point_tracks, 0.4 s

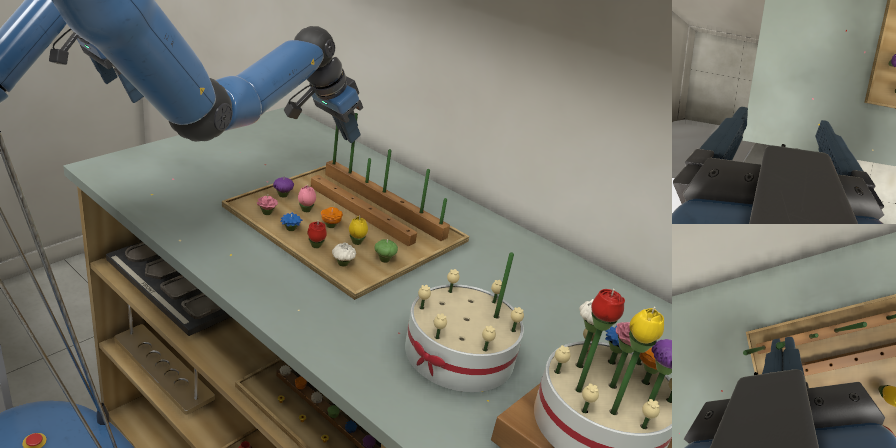R 30 -185 1487, 32 60 73, 63 45 -64, 5. L -421 -275 1441, 19 64 75, 68 46 -57, 94. Base. Camera 739, 8 -85 -52
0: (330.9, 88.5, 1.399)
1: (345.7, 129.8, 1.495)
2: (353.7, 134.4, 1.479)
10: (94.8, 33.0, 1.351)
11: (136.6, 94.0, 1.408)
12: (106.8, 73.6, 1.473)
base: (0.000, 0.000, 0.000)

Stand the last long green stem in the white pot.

0: (336.4, 65.8, 1.358)
1: (352.2, 110.2, 1.452)
2: (358.7, 113.7, 1.439)
